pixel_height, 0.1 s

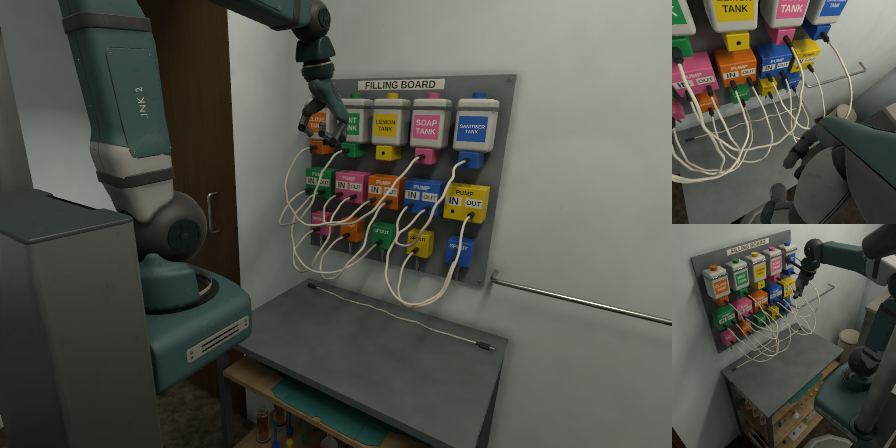R -44 57 831, -45 86 24, 89 45 4, 12, tips 17 28 106, 17 66 108, 6 43 74. Base. Camera 591, 1 28 96, 100 -3 0

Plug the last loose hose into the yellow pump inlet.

R332158504494493495501t500500500i500500500m500500500 B500500500
